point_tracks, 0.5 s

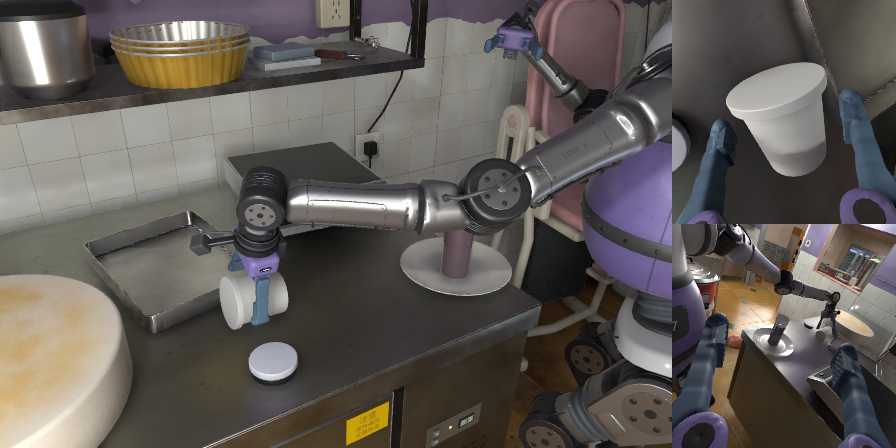R 414 -407 1262, -28 51 -81, -96 -22 19, 100. L -145 110 899, -21 70 69, -43 -70 57, 100. Camera 581, 0 -88 -47
0: (513.0, 36.7, 1.360)
1: (538.8, 52.6, 1.251)
2: (486.4, 44.5, 1.274)
10: (255.3, 240.4, 0.817)
11: (235.7, 262.5, 0.933)
12: (260.3, 317.6, 0.865)

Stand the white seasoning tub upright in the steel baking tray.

0: (512.9, 36.7, 1.360)
1: (538.8, 52.6, 1.251)
2: (486.4, 44.5, 1.274)
10: (252.9, 252.7, 0.833)
11: (236.8, 276.3, 0.945)
12: (257.2, 322.1, 0.889)
